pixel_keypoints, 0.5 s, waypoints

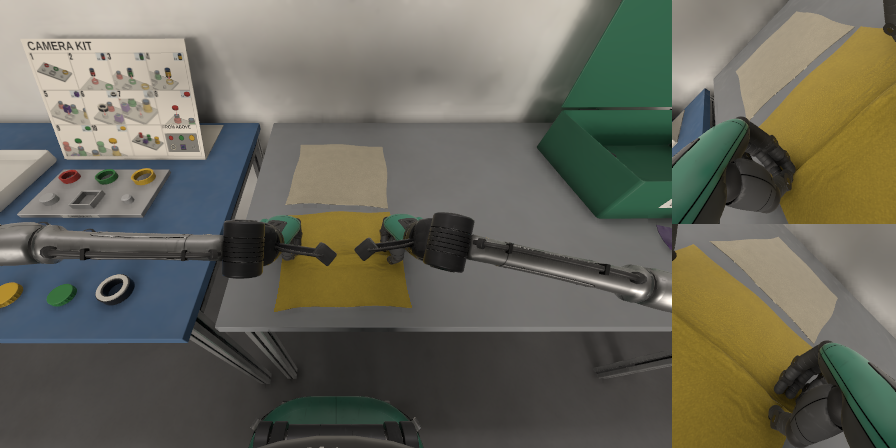R 114 62 543, -1 61 79, -13 -78 61, 15, tips 16 34 123, 21 62 124, 4 65 124, -12 62 122, -28 64 109. L -91 64 542, -1 59 81, -12 80 -59, 0, tips 15 -48 120, 20 -56 124, 4 -55 124, -12 -53 122, -28 -55 109. Base. Head 0 43. Camera 476, 0 -63 -78

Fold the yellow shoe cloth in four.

R564485505554553496549527507t499492502i500505501m500503501r500504500l500505500 L448492502t502493497i500508497m500502499r500500500l500500500 E500500
